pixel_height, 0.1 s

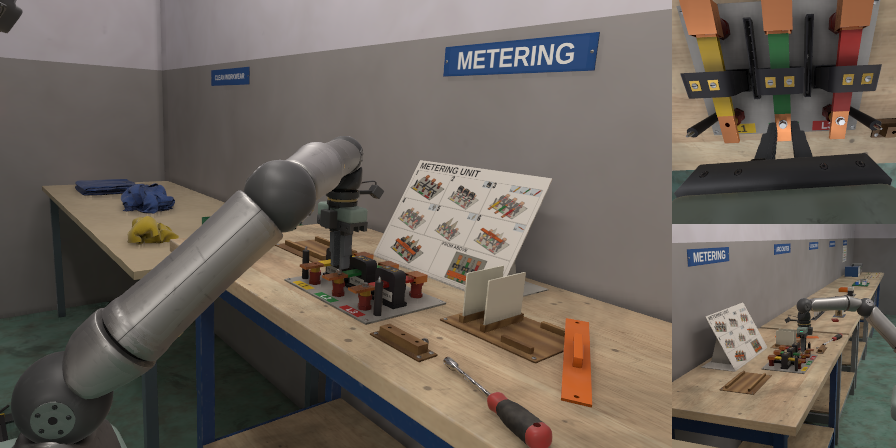R 21 305 1066, 1 100 0, 62 0 -78, 19. Base. Camera 385, 1 21 98, 100 -4 0

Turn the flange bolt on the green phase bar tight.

R339264071500495501500
